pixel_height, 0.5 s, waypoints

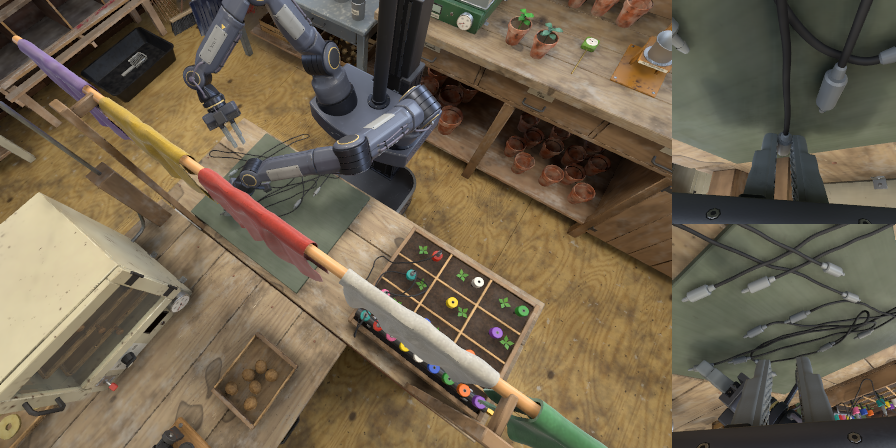R -379 871 664, 37 76 -54, 91 -18 37, 20. L -430 980 458, -62 76 -21, 31 0 -95, 11. Base. Camera 1018, -5 92 38, 100 5 0

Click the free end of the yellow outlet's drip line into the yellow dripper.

R243171133496484505500 L237213121502487509489 B500500500
